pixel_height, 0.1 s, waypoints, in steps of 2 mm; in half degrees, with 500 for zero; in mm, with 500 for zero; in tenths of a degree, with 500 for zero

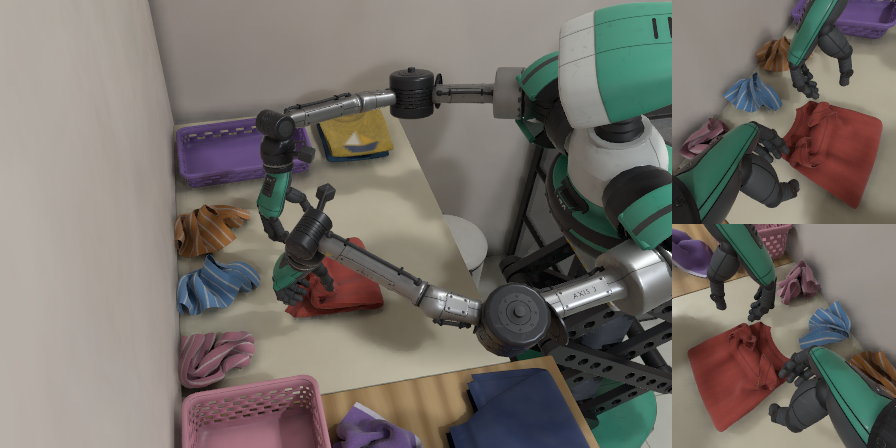R -70 921 945, 51 86 9, -61 44 -66, 40, tips 15 19 124, 21 74 125, 4 74 125, -12 75 121, -27 77 109. L -38 919 786, 45 89 11, 84 -39 -37, 39, tips 15 -20 124, 21 -74 125, 4 -74 125, -13 -75 122, -28 -76 110. Base. Camera 1772, 0 69 72, 100 0 0

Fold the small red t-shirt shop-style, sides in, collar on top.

R301221431498500507499t500501500i500500500m500500500r500500500l500500499 L316283432498500507499t500500500i500500500m500500500r500500500l500500500 B500500500
